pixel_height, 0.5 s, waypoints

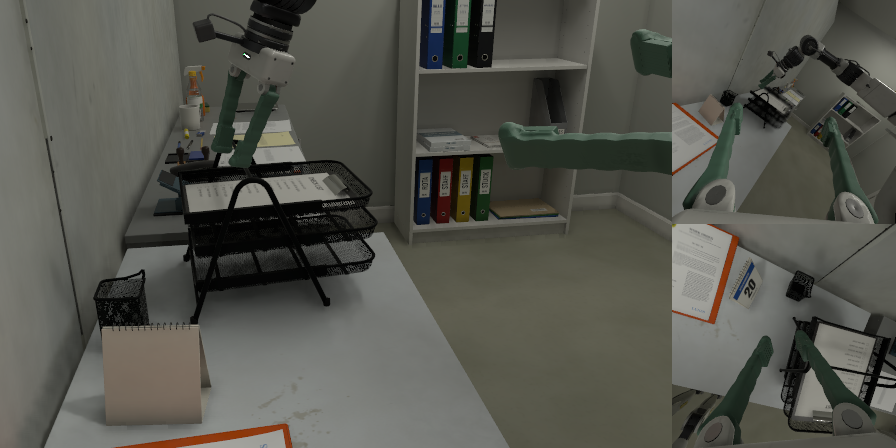R -156 230 892, -35 94 -1, -61 -23 76, 37. L 180 79 448, -47 7 88, 80 -40 46, 124. Camera 561, 0 36 93, 100 1 0

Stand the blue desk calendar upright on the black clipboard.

R217151337493512506500 L585097482
